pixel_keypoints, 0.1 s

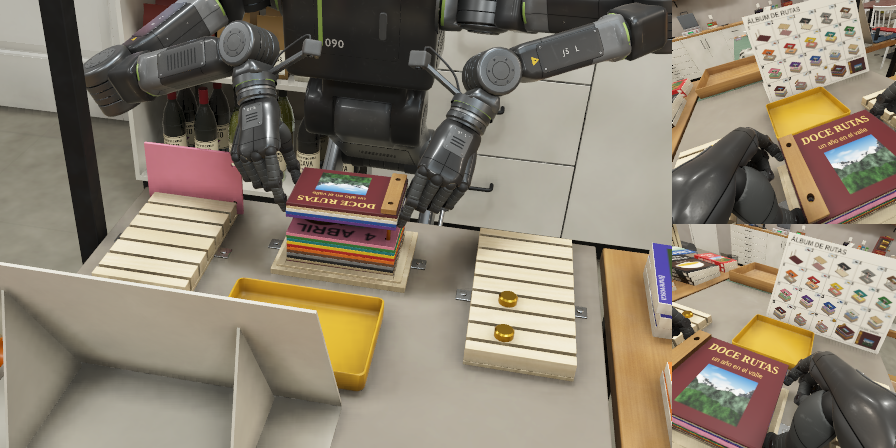R -67 -52 1257, 38 83 42, -23 52 -82, 42, tips 12 8 124, 14 86 125, 6 44 74, -10 40 66, -21 39 59. L 103 -28 1228, -43 71 56, 21 -52 83, 42, tips 13 -8 124, 14 -86 125, 6 -44 75, -10 -40 66, -21 -39 60. Camera 1531, 2 -84 -54

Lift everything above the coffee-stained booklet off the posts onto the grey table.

R424335497463427495454455498t509501500i503499501m500500500r500500500l500500500 L608368497569448496562477499t509499500i504501500m500500500l500500500
